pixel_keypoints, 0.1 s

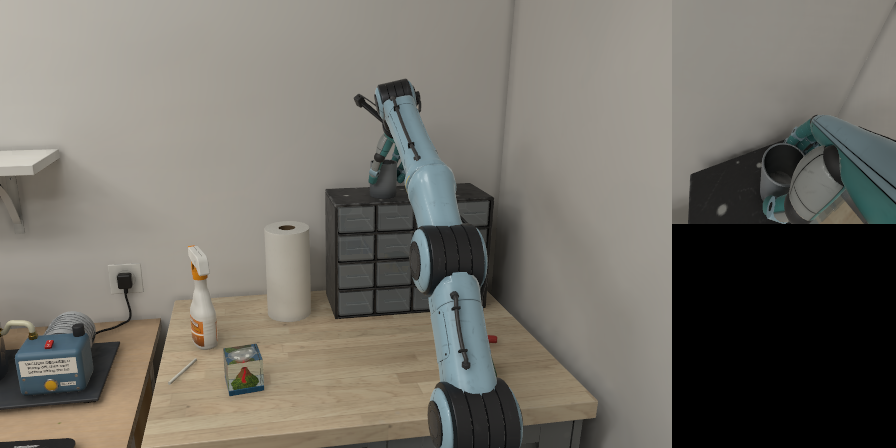R 118 -123 1468, -31 78 54, 62 -26 74, 62, tips 18 15 148, 25 94 149, 5 95 149, -15 88 145, -33 90 130. Camera 671, 0 -96 -30

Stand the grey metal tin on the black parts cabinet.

R565358497537426496557415499t500498500i500503500m500503500r500503500l500504500
